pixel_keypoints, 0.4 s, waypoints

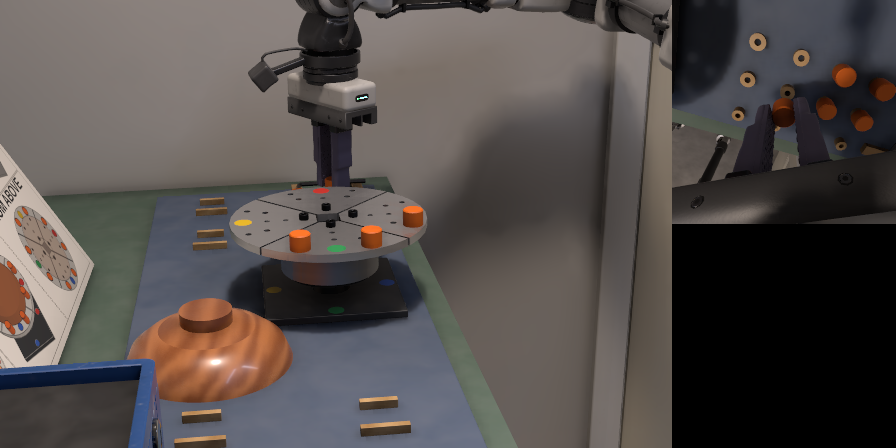R -3 -55 1209, 2 94 35, -62 -26 74, 18. Camera 446, -3 -94 -35

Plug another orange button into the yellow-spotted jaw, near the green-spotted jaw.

R464225414476391419460383415
